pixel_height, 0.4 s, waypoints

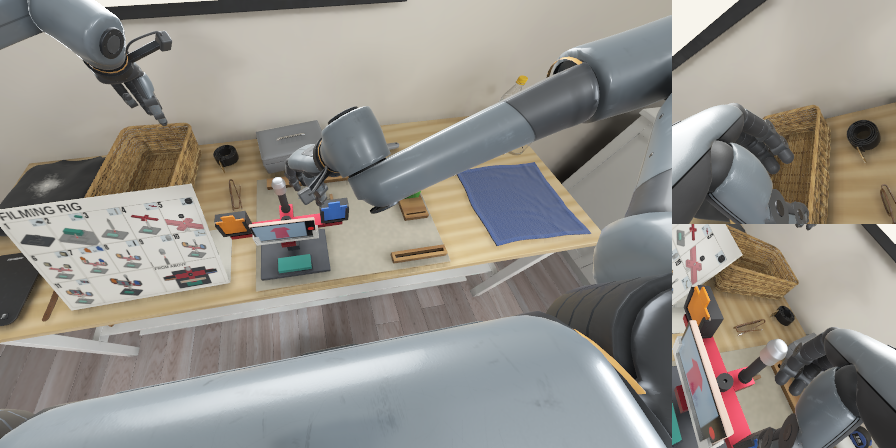R -56 412 336, 2 100 4, -70 -2 72, 46, tips 17 16 124, 26 78 125, 6 78 125, -13 40 67. L -405 342 509, 0 100 0, 64 0 -77, 40, tips 17 -18 123, 26 -75 124, 6 -75 125, -13 -40 67. Base. Head -10 58. Camera 701, 0 85 53, 100 0 0

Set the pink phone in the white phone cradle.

R343182310498454500500t500500500i500500500m500500500r500500500 L156111359500500500499t500500500i500500500m500499500r500499500 B500500500 E500499
